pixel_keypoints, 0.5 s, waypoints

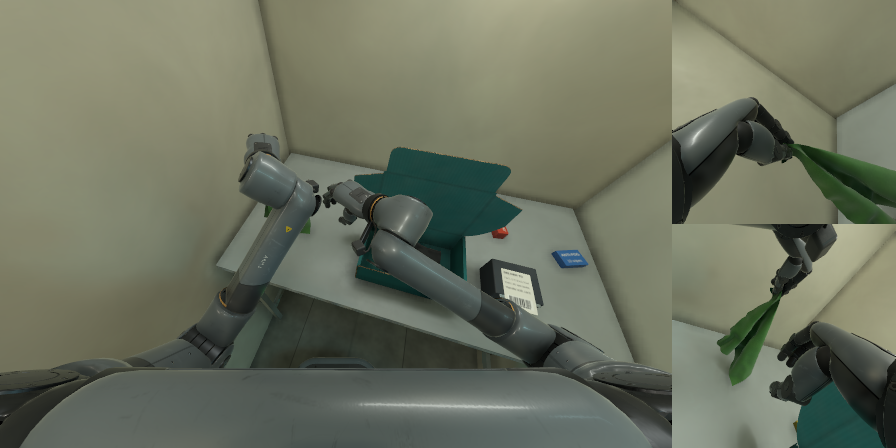R 2 -34 576, -25 27 93, -56 -82 9, 35, tips 17 21 123, 26 72 125, 6 72 125, -13 40 67. L -172 -146 559, -35 14 93, 8 99 -12, 0, tips 14 -40 124, 24 -52 125, 6 -50 125, -13 -48 121. Base. Head 0 54. Camera 679, 0 -58 -81

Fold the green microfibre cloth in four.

R516451510507495504494465506t500500500i500500500m500500500r500500500 L435373494431417493431402497t504480493i499512495m500506497r500500500 B500500500
